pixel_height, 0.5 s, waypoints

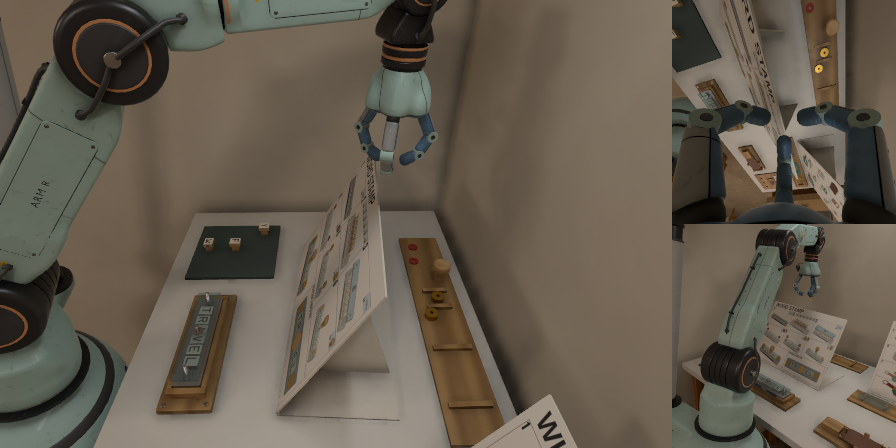R 85 297 583, -4 100 1, 72 3 -69, 33, tips 0 -25 133, 21 12 133, -21 12 133. Base. Camera 618, 1 58 82, 100 -1 0

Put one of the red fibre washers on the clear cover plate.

R388164321500500500501t500500500i500500500m500500500 B512580500
